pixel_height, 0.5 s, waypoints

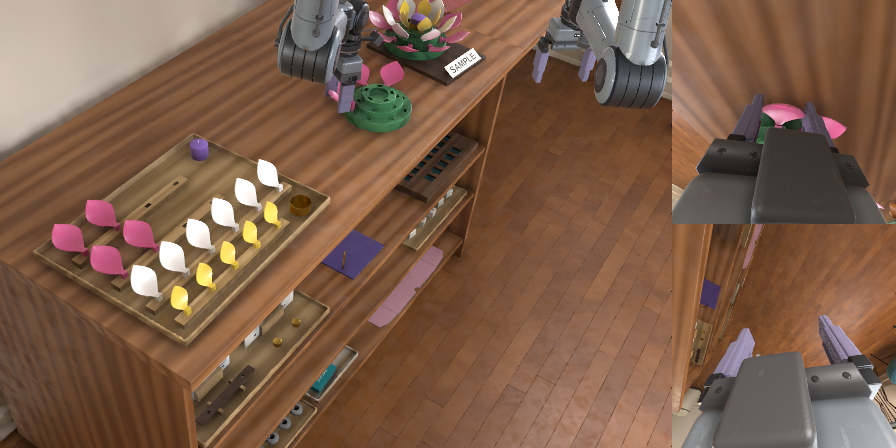R 536 895 1447, 0 100 0, 99 0 14, 94. L 65 1010 1480, -5 100 -3, -43 0 90, 56. Base. Camera 1071, 4 69 73, 100 -6 0

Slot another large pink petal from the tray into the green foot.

R560073176 L336103048503499496491 B500500500
